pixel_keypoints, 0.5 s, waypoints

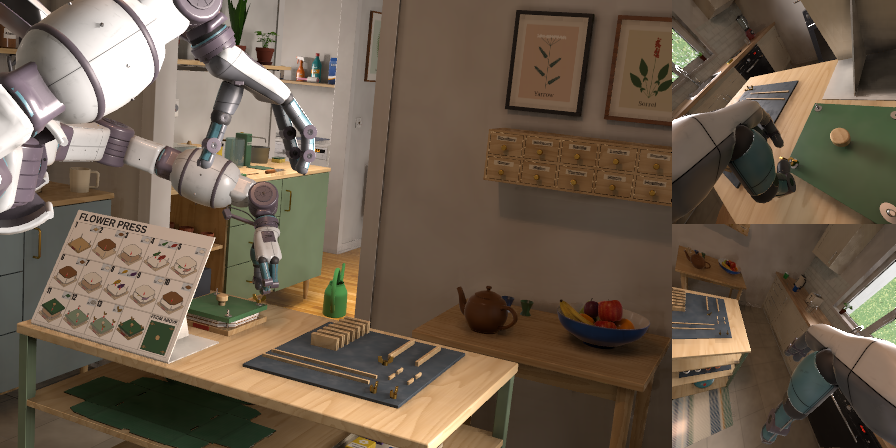R -124 -97 1309, -7 98 18, 94 1 34, 119, tips 21 -14 152, 30 130 154, 6 130 155. L -192 177 2268, -8 98 18, -35 -20 92, 13, tips 24 -35 133, 26 -82 135, 9 -54 92. Base. Camera 687, 8 -98 -18

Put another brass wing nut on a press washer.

R422281500t500500500i500500500m500500500 L429532500424595502427602498t500500500i500500500m500500501 B500500500
